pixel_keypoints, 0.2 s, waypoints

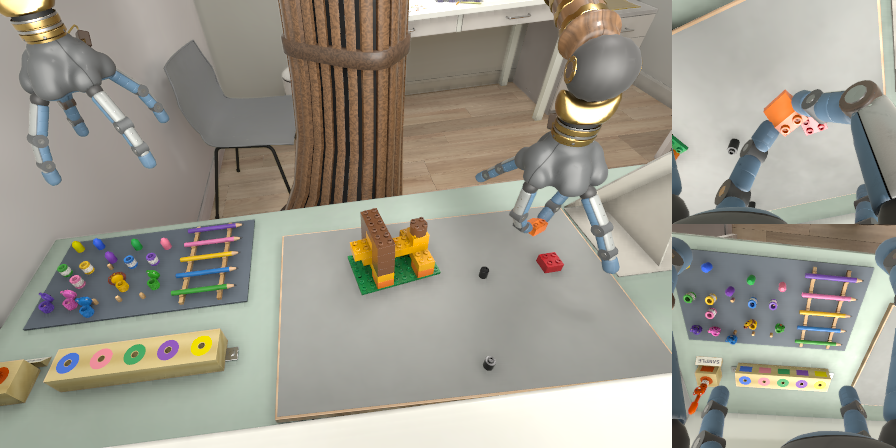R -408 -148 656, 9 70 71, 82 35 -45, 195, tips 0 -110 179, 109 0 179, 0 109 179, -109 0 179. L 374 -7 676, 8 70 71, 87 -39 28, 25, tips 0 24 178, 140 0 163, 0 -21 178, -140 0 162. Base. Camera 595, -9 -70 -71

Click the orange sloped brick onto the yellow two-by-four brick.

R237280500246357500311401500 L700410476684483479674495480t500476485i491500507m500534476r508500506 B500500500
